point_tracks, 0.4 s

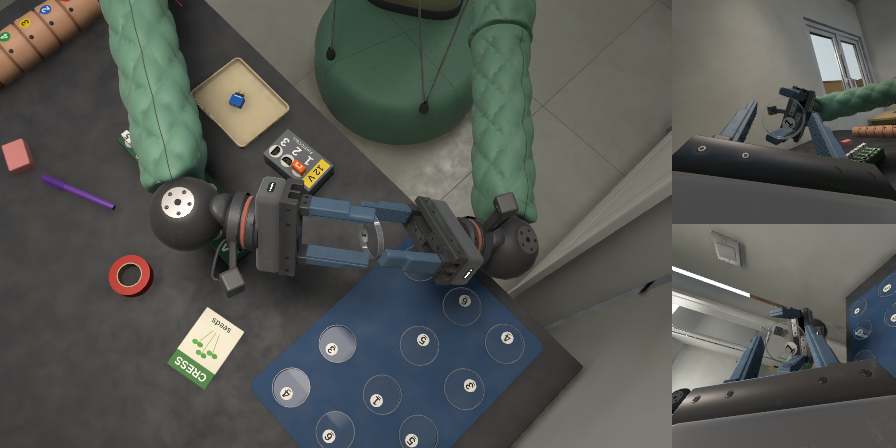R 30 17 679, 99 14 -5, -7 77 64, 58. L 50 11 684, -86 -10 -51, -31 -68 66, 72. Camera 881, 0 -31 -95
0: (259.1, 223.3, 0.686)
1: (363.9, 211.5, 0.654)
2: (357.3, 261.7, 0.704)
10: (454.3, 240.8, 0.745)
11: (363.7, 206.5, 0.715)
12: (392.1, 261.0, 0.654)

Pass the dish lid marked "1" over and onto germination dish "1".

0: (256.3, 240.4, 0.674)
1: (365.3, 238.2, 0.670)
2: (347.4, 286.8, 0.710)
10: (502.3, 235.8, 0.763)
11: (415.9, 202.3, 0.732)
12: (448.3, 254.9, 0.671)
